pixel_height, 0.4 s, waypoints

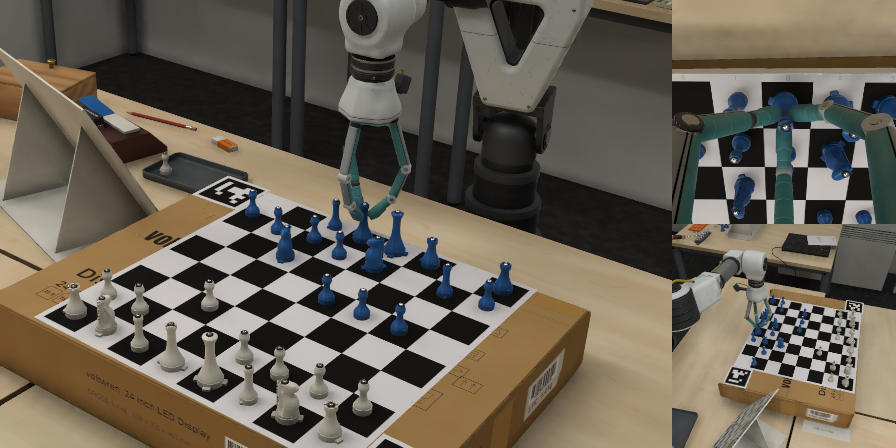R 67 665 1323, 0 100 0, 42 0 -91, 9, tips 0 -10 200, 10 6 199, -9 5 200. Base. Camera 815, 2 46 89, 100 -4 0

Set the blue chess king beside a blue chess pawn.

R364192178500500500491t500505498i495497498m506497498 B500500500
